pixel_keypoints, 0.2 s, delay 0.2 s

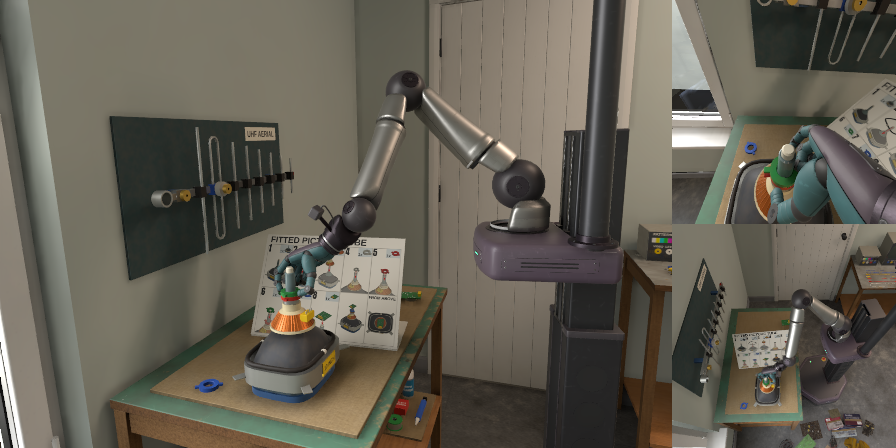R -105 157 1025, -31 92 -23, -74 -8 67, 35, tips 15 12 111, 15 81 112, 6 43 74, -10 40 65, -22 39 57. Base. Camera 552, -3 -98 -18

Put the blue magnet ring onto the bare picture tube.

R476481507467556510452551505t500500500i500501500m500500501r500500500l500500502 B500500500
